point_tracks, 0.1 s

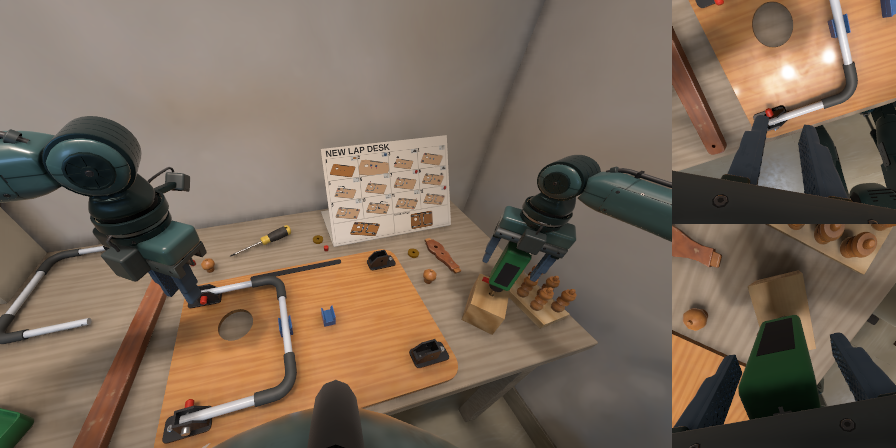R 365 86 548, 0 76 65, 84 35 -42, 79. L -226 96 383, 0 77 64, 95 20 -25, 28. Base. Head 0 40. Camera 594, 0 -77 -64
0: (538.5, 219.8, 0.470)
1: (484.1, 254.3, 0.569)
2: (537.0, 274.3, 0.528)
10: (141.4, 226.3, 0.306)
11: (193.9, 293.4, 0.377)
12: (167.3, 284.6, 0.389)
base: (0.000, 0.000, 0.000)
head: (0.000, 0.699)

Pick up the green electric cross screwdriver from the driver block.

0: (537.6, 219.4, 0.471)
1: (483.4, 254.0, 0.569)
2: (536.2, 273.9, 0.528)
10: (141.2, 226.1, 0.306)
11: (193.7, 293.2, 0.377)
12: (167.2, 284.5, 0.389)
